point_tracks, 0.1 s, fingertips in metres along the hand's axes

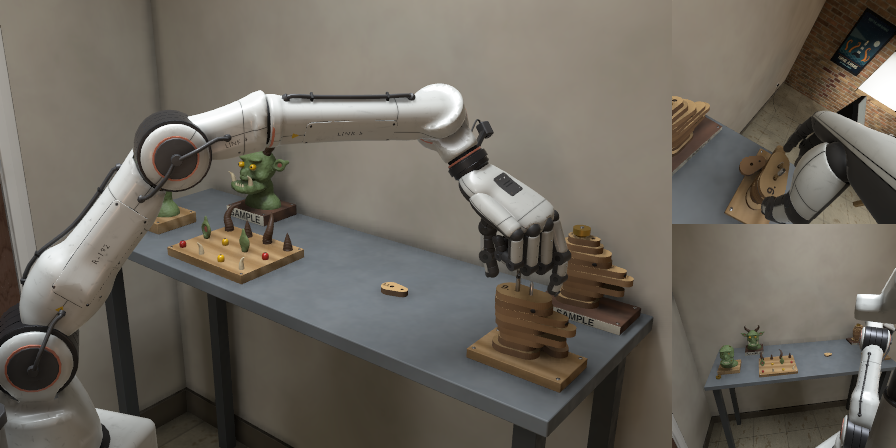R 301 82 1206, 10 90 43, 75 21 -63, 60, tips 22 11 177, 22 122 178, 9 62 105, -14 57 94, -31 55 85. Base. Camera 1513, -1 -94 -35
0: (521.0, 206.5, 1.155)
1: (499.1, 267.6, 1.231)
2: (543.6, 280.1, 1.181)
3 thumb: (0.022, 0.011, 0.177)
4 index: (0.022, 0.122, 0.178)
5 middle: (0.009, 0.062, 0.105)
6 ring: (-0.014, 0.057, 0.094)
7 little: (-0.031, 0.055, 0.085)
base: (0.000, 0.000, 0.000)

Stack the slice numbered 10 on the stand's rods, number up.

0: (519.5, 205.2, 1.149)
1: (498.1, 266.8, 1.225)
2: (541.6, 279.0, 1.176)
3 thumb: (0.022, 0.013, 0.177)
4 index: (0.022, 0.120, 0.178)
5 middle: (0.009, 0.062, 0.106)
7 little: (-0.030, 0.055, 0.085)
